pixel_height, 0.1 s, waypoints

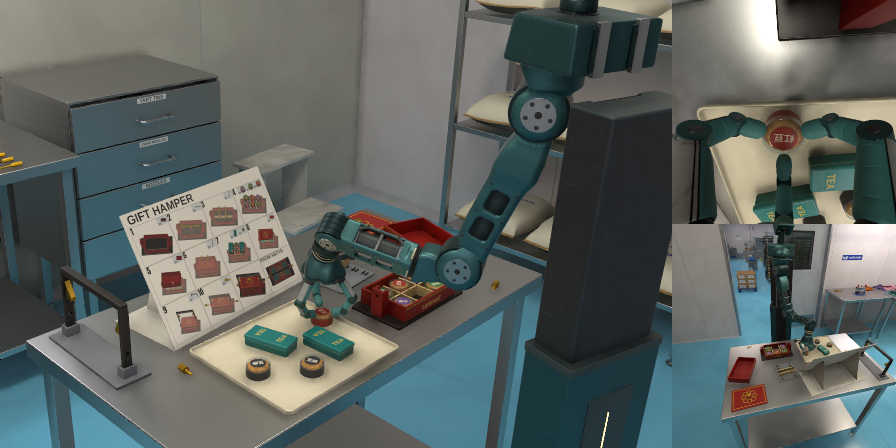R 4 910 1600, 0 100 0, 26 0 -97, 43, tips 0 -31 137, 26 15 136, -26 15 136. Base. Camera 936, 2 40 92, 100 -4 0

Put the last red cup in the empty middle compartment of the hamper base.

R322308037500500500485t500502499i495497497m505497497 B499500500
